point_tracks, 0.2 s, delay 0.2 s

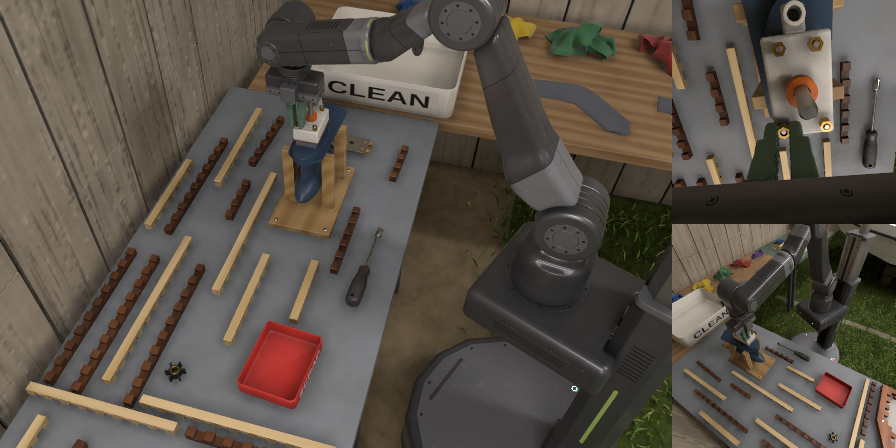R -82 -219 1343, 0 67 74, 95 23 -21, 9. Base. Camera 1115, 0 -67 -74
0: (293.6, 72.1, 1.254)
1: (289.9, 118.6, 1.346)
2: (302.8, 121.2, 1.340)
base: (0.000, 0.000, 0.000)

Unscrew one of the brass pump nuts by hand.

0: (293.4, 71.8, 1.254)
1: (291.9, 121.4, 1.339)
2: (299.8, 118.0, 1.347)
